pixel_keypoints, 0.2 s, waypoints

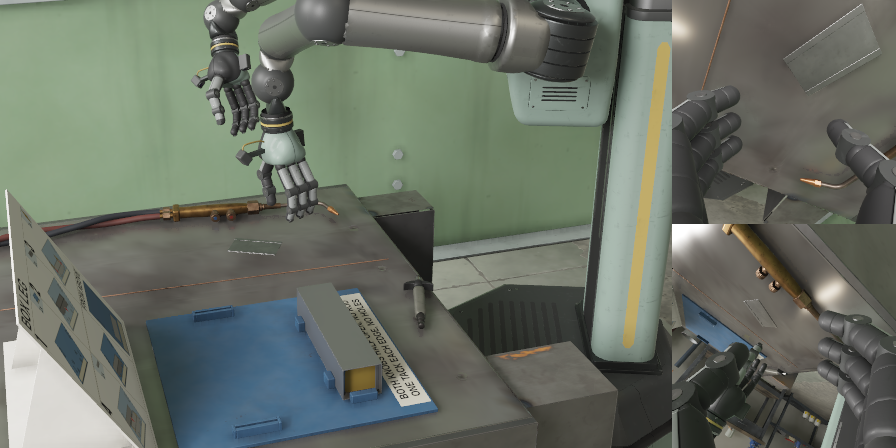R -215 -212 2125, 12 97 -23, 53 14 84, 56, tips 0 -38 145, 23 36 147, 0 36 147, -23 36 147. L -95 -39 1922, 8 92 39, -63 -26 73, 70, tips 0 45 145, 23 -43 147, 0 -43 147, -23 -43 146. Base. Camera 1330, -1 -91 -42

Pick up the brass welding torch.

R387272509386343505401359508t500500500i500500500m500500500r500500500 L438363526432441527455463523t500500500i500500500m500500500r500500500 B500500500
